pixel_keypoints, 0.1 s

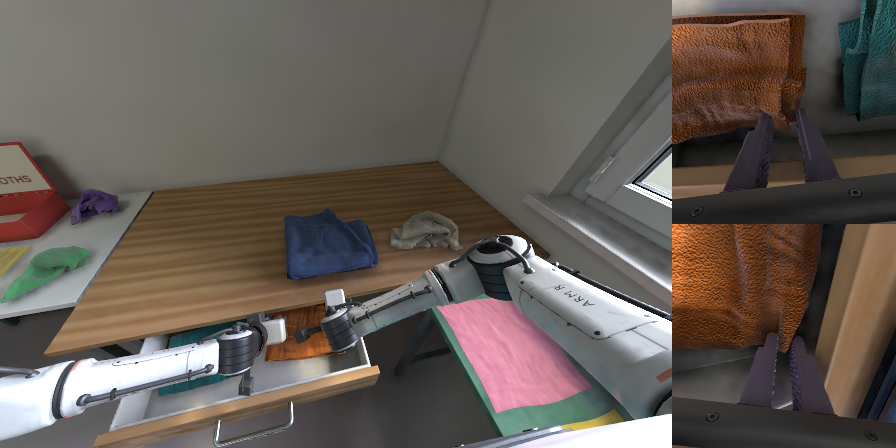R -1 257 681, -4 22 98, -17 -96 21, 15. L -183 284 653, -1 22 98, -98 17 -5, 26. Base. Head -12 42. Camera 1369, 0 -74 -67

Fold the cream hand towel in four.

R502637449502635458500617458 L419664444425649454441644454 B500500500 E501500
